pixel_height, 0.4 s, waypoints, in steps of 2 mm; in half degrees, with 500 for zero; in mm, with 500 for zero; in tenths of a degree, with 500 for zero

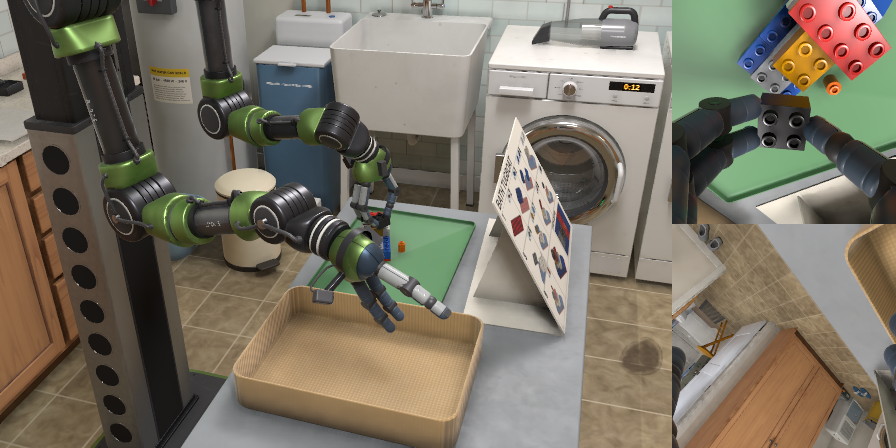R 87 618 838, 68 69 -22, -38 60 70, 126, tips 0 -75 146, 12 74 147, -12 74 147. L 67 767 1397, 12 99 -9, 80 -4 60, 25, tips 0 21 144, 12 -22 146, -12 -22 146. Base. Camera 1676, -2 49 87, 100 3 0

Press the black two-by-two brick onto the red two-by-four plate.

R413313529t500500500i500500500m500500500 L375210453514574510485t500476490i500521492m500522492 B500500500
